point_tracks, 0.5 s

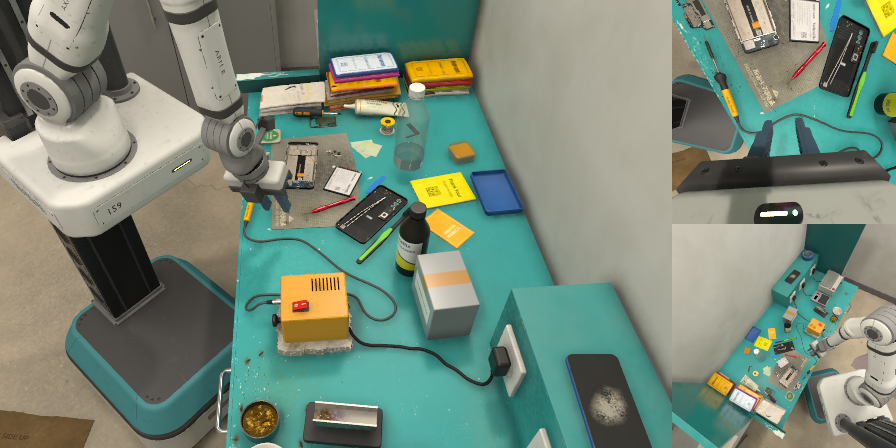R -118 -39 1072, 25 49 83, 94 10 -34, 32. Camera 869, 0 -67 -74
0: (252.0, 168.5, 0.972)
1: (263.3, 202.4, 1.081)
2: (287.1, 204.6, 1.063)

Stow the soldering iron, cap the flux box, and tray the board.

0: (232.3, 189.8, 1.004)
1: (235.5, 206.2, 1.123)
2: (260.2, 208.1, 1.117)
